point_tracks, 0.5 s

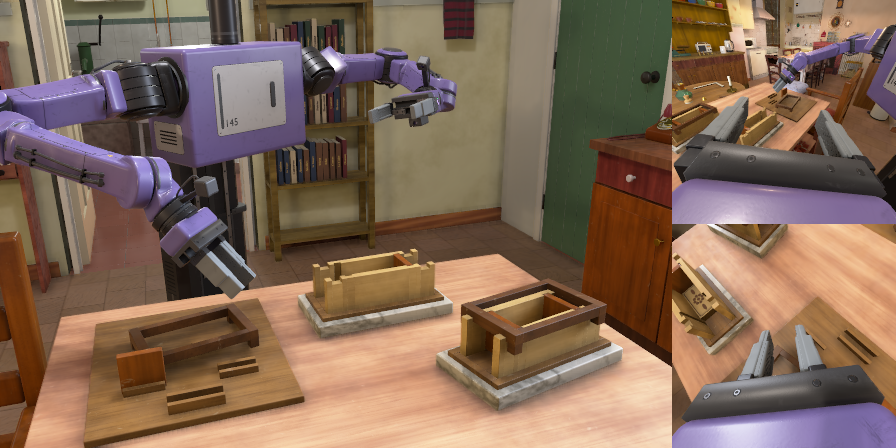R -147 88 933, 69 72 4, -28 31 -91, 33. L 123 -234 1304, -59 34 -74, -79 -1 62, 94. Base. Camera 1311, -3 -95 -32
0: (182.7, 224.0, 0.929)
1: (245.1, 274.3, 0.958)
2: (230.4, 288.1, 0.909)
10: (420.3, 101.8, 1.392)
11: (370.9, 115.4, 1.339)
12: (416.3, 110.0, 1.268)
base: (0.000, 0.000, 0.000)

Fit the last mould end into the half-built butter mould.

0: (77.6, 253.7, 0.829)
1: (152.6, 297.4, 0.891)
2: (147.0, 313.8, 0.841)
10: (420.5, 101.9, 1.392)
11: (371.1, 115.5, 1.339)
12: (416.5, 110.1, 1.268)
base: (0.000, 0.000, -0.001)
